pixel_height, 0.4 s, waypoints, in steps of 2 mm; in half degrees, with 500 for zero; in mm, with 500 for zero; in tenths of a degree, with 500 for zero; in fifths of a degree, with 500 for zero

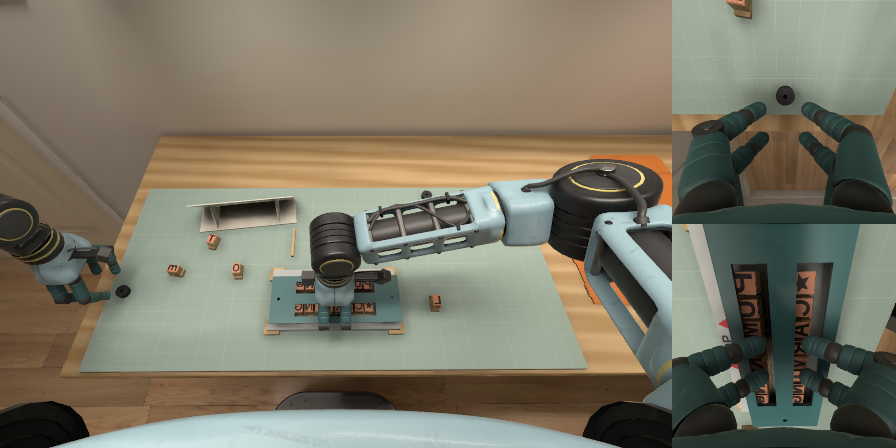R -2 592 204, 0 100 0, 1 0 -100, 29, tips 19 -23 109, 19 23 109, -19 23 109, -19 -23 109. L -450 566 230, 0 100 0, 0 0 -100, 34, tips 19 25 131, 19 -26 131, -19 -25 131, -19 25 131. Base. Head 0 57. Camera 1431, 0 84 54, 100 0 0

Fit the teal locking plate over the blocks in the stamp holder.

R334293436500500500499t500500500i500500500m500500500r500500500 L098281432500500500501i500500500m500500500r500500500 B500500500
